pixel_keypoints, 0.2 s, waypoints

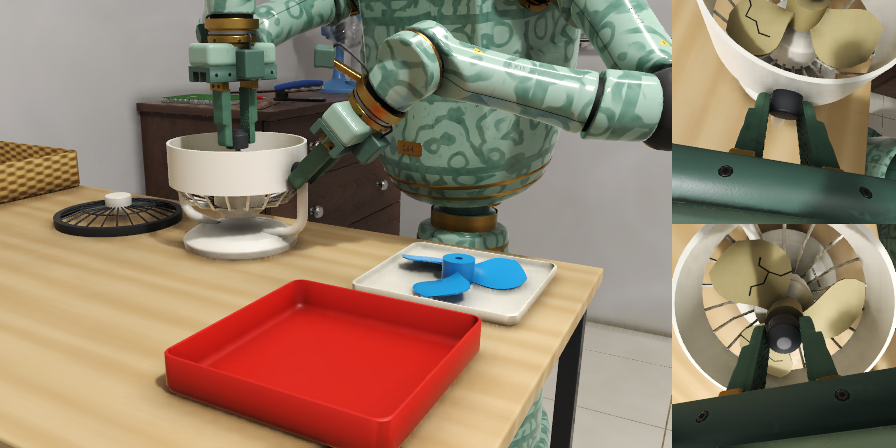R -134 -120 909, 0 96 27, 69 -20 70, 28. L -38 -63 869, -64 58 50, 46 -23 85, 25. Base. Camera 1031, 0 -96 -27

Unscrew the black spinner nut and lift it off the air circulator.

R397231501389370504411365498 L530332500476422494463429504 B500500500
